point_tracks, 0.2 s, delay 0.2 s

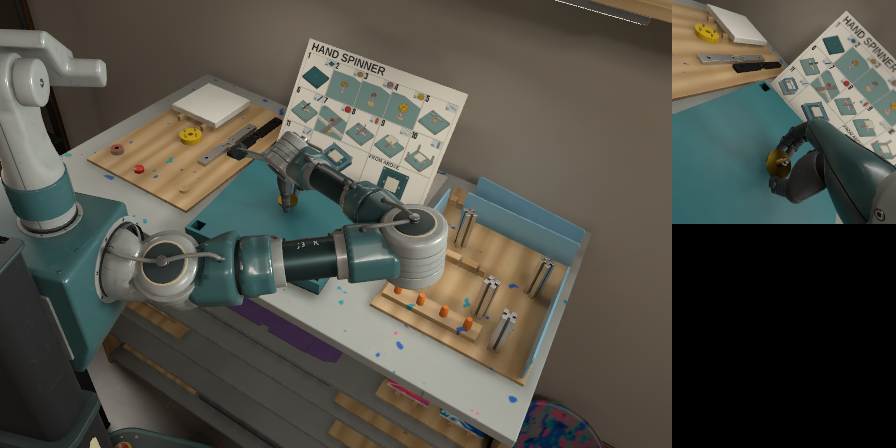R -103 -56 1199, -11 72 69, 18 -67 72, 34, tips 15 20 124, 24 70 125, 6 68 125, -10 43 56, -22 42 51. Base. Camera 1708, 9 -72 -68
0: (291.6, 154.2, 1.116)
1: (285.5, 205.7, 1.179)
2: (291.5, 190.2, 1.218)
3: (0.015, 0.020, 0.124)
4: (0.024, 0.070, 0.125)
5: (0.006, 0.068, 0.125)
6: (-0.010, 0.043, 0.056)
7: (-0.022, 0.042, 0.051)
base: (0.000, 0.000, 0.000)

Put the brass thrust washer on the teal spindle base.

0: (291.5, 158.4, 1.123)
1: (286.3, 207.2, 1.192)
2: (290.6, 196.0, 1.220)
3: (0.016, 0.035, 0.122)
4: (0.023, 0.061, 0.123)
5: (0.006, 0.063, 0.123)
6: (-0.011, 0.044, 0.055)
7: (-0.021, 0.041, 0.051)
